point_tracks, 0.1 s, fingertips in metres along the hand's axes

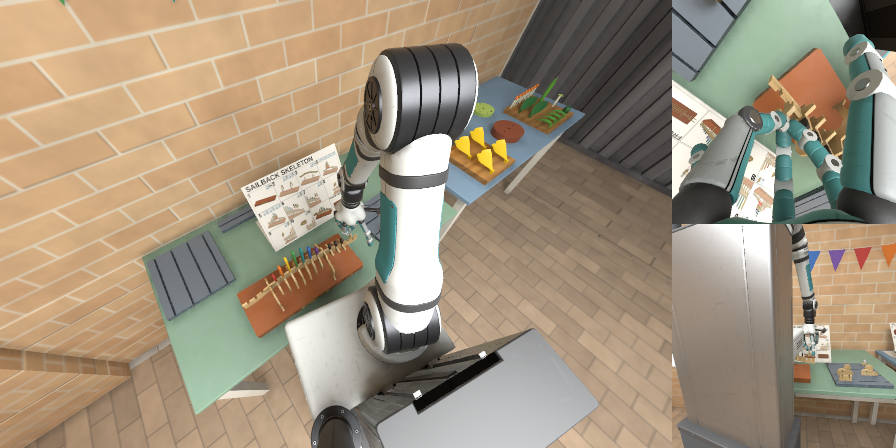R 48 18 881, 1 58 82, -86 43 -29, 3, tips 0 -9 145, 90 -29 145, 6 7 147, -6 7 147, -100 -32 140. Base. Camera 913, 0 -56 -83
0: (349.4, 207.0, 0.783)
1: (350.7, 226.6, 0.884)
2: (345.4, 229.3, 0.878)
3 thumb: (0.000, -0.009, 0.145)
4 index: (0.090, -0.029, 0.145)
5 middle: (0.006, 0.007, 0.147)
6 ring: (-0.006, 0.007, 0.147)
7 little: (-0.100, -0.032, 0.140)
base: (0.000, 0.000, 0.000)

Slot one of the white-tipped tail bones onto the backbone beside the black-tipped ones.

0: (347.8, 210.7, 0.782)
1: (348.6, 230.2, 0.882)
2: (344.2, 232.8, 0.876)
3 thumb: (0.000, 0.003, 0.138)
4 index: (0.089, -0.029, 0.145)
5 middle: (-0.003, -0.003, 0.138)
6 ring: (0.003, -0.003, 0.139)
